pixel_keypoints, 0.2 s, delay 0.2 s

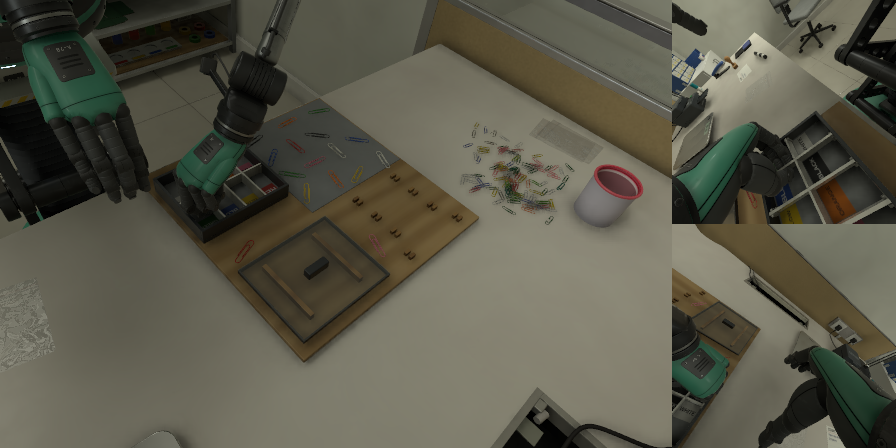R -260 -82 560, -13 64 75, 64 64 -43, 96, tips 15 -12 123, 21 106 124, 4 106 125, -13 107 122, -28 104 102. L -205 -35 760, -6 61 79, 74 -50 44, 1, tips 15 -38 124, 21 -54 123, 4 -54 123, -10 -40 62, -21 -39 56. Camera 609, 13 -64 -75

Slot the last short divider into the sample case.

R254259500 L359383500380460502365471498t500503500i500497500m500497500r500499500l501500500
